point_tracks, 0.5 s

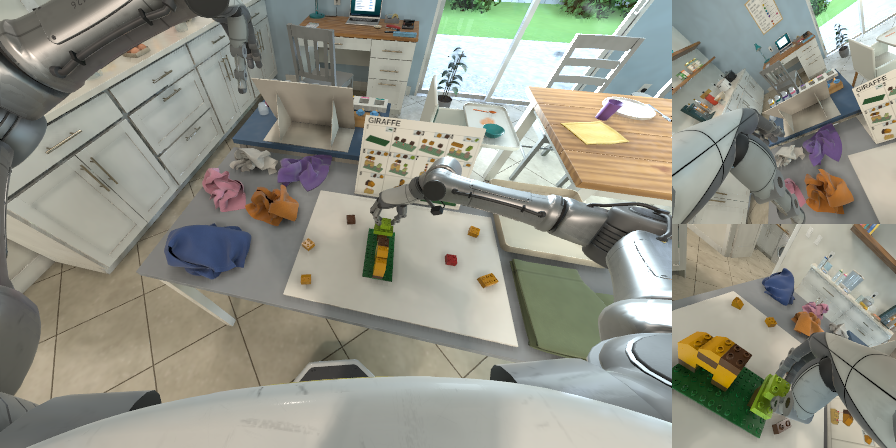R 164 -10 768, 0 59 81, -98 -16 12, 26, tips 15 29 134, 26 71 135, 7 71 135, -11 47 60. L -180 -317 494, 0 59 80, 6 80 -59, 104, tips 9 10 133, 25 -112 135, 6 -113 135, -11 -113 131. Base. Camera 725, 0 -59 -81
0: (392.7, 194.8, 0.670)
1: (392.5, 221.1, 0.765)
2: (378.3, 218.9, 0.770)
3: (0.015, 0.029, 0.134)
4: (0.026, 0.071, 0.135)
5: (0.007, 0.071, 0.135)
6: (-0.011, 0.047, 0.060)
10: (228.5, -7.1, 0.397)
11: (244.4, 85.3, 0.457)
12: (253.5, 60.3, 0.531)
13: (0.009, 0.010, 0.133)
14: (0.025, -0.112, 0.135)
15: (0.006, -0.113, 0.135)
16: (-0.011, -0.113, 0.131)
base: (0.000, 0.000, 0.000)

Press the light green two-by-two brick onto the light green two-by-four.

0: (392.1, 197.3, 0.678)
1: (389.7, 222.9, 0.773)
2: (380.4, 221.4, 0.777)
3: (0.016, 0.051, 0.128)
4: (0.025, 0.060, 0.132)
5: (0.006, 0.059, 0.130)
10: (228.5, -6.8, 0.398)
11: (244.3, 85.4, 0.458)
12: (253.5, 60.5, 0.531)
